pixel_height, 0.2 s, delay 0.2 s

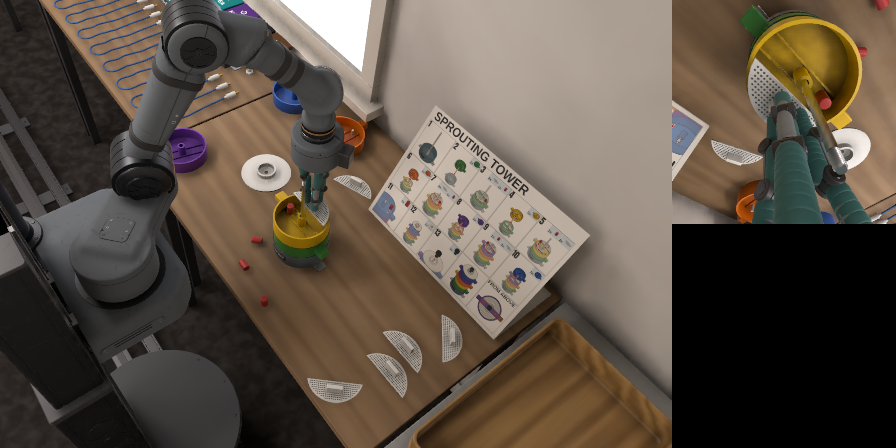R 24 949 769, 1 100 0, -79 0 -61, 14. Base. Camera 1092, 6 80 60, 100 -8 0

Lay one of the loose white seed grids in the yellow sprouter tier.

R312202133500498501495 B500500500
